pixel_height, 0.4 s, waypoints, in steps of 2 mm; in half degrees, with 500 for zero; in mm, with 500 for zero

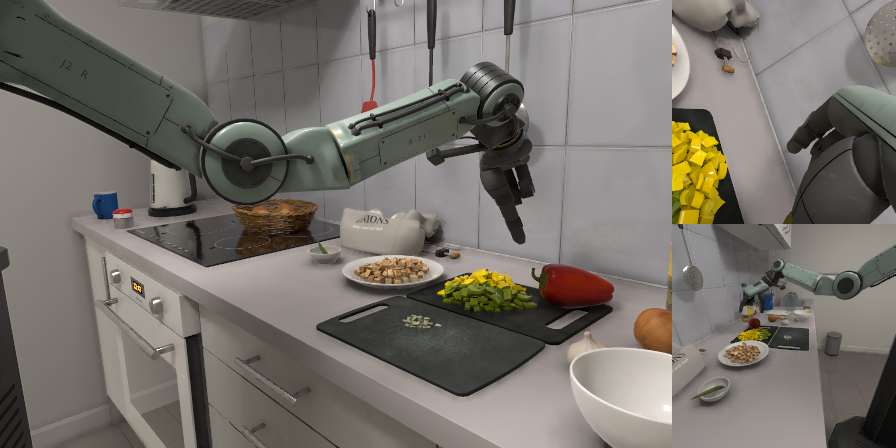R 297 174 832, 34 94 6, 22 -14 97, 68, tips 20 -4 149, 19 116 150, 8 52 90, -13 48 80. Camera 1228, -1 20 98, 100 4 0

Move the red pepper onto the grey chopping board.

R541230522482488454499t500501500i500499500m500500500r500500500
